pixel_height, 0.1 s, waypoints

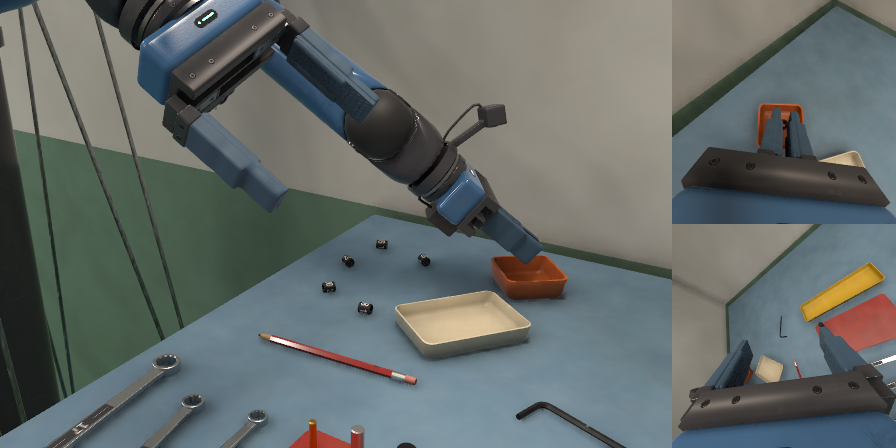R -15 123 466, 74 61 -27, -59 42 -68, 94. L 219 316 735, 77 63 -3, -5 1 -100, 11. Camera 371, 0 37 93, 100 0 0

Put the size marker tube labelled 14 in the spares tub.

R313142248 L525250048500501499497
